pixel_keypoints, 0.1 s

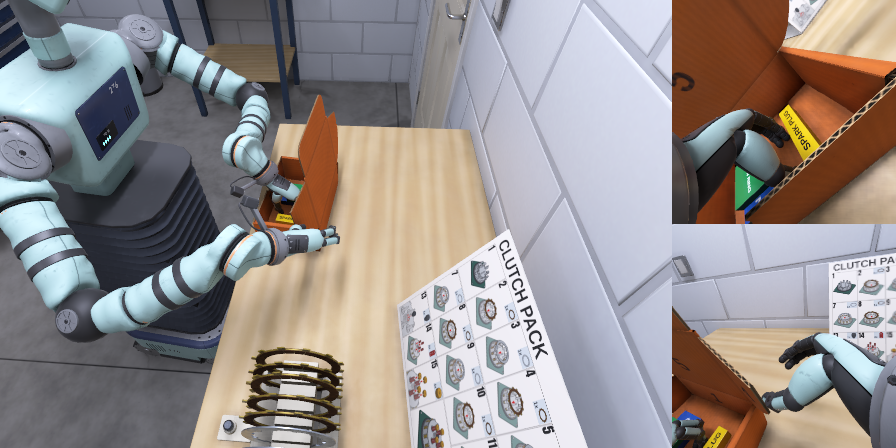R -40 10 770, 16 -21 97, 98 13 -13, 46, tips 12 11 104, 18 69 105, 4 70 105. L -115 -29 973, 2 64 77, -98 -13 13, 39, tips 12 -13 104, 18 -65 105, 3 -65 105. Base. Camera 745, -1 -64 -77

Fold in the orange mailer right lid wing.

R458523518456498516489504515t501498500i500499500m500499500 L449436510443484510468488509t500500501i501499500m500499500 B500500500
